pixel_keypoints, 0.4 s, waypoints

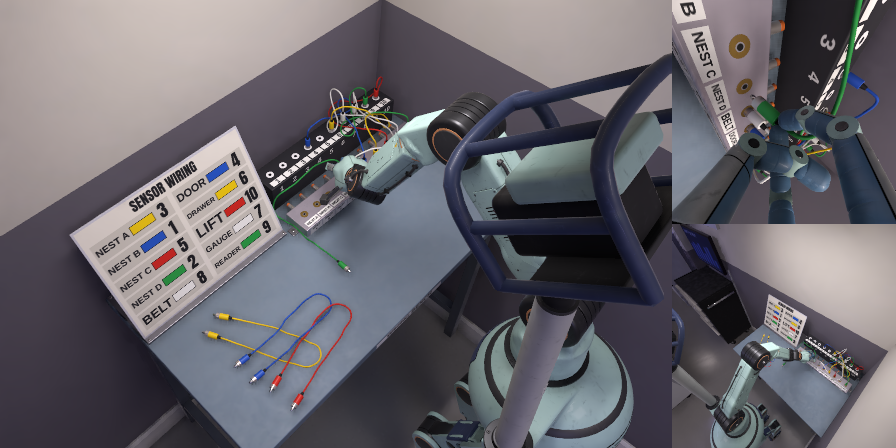R 15 -142 1528, -22 -23 95, -14 -95 -26, 13, tips 0 28 101, 9 -2 142, -7 -2 142. Base. Camera 1240, 0 -60 -80

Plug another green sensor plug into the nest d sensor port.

R516430504506426503504412505t500500502i485499491m515499492 B501500500
